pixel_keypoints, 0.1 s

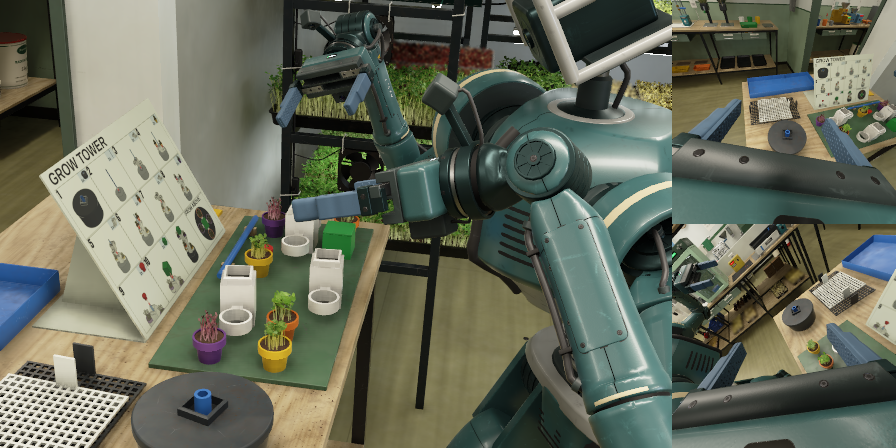R -29 -168 1286, -31 72 -63, -85 9 52, 110. L 3 -24 836, -85 10 52, 50 -18 85, 110. Base. Camera 737, 4 -91 -41

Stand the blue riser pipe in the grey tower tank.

R505260501518320501445340501 L616437501533446501469476501 B515508502
